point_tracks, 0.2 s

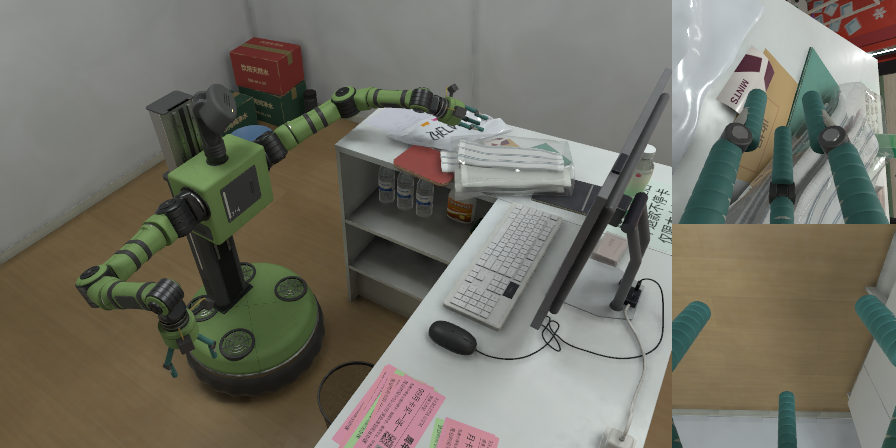R -356 330 1298, 8 75 66, 100 -5 -6, 102. L 473 -331 1725, 90 25 36, 42 -70 -58, 31. Camera 1858, -7 -75 -66
0: (177.6, 326.6, 1.219)
1: (166.7, 357.5, 1.302)
2: (215.1, 355.9, 1.294)
10: (449.0, 110.3, 1.682)
11: (483.6, 115.8, 1.710)
12: (474.7, 128.3, 1.739)

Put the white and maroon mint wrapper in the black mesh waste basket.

0: (177.5, 326.7, 1.219)
1: (166.6, 357.6, 1.302)
2: (215.0, 356.0, 1.294)
10: (453.6, 116.1, 1.697)
11: (488.0, 120.9, 1.724)
12: (479.4, 133.5, 1.752)
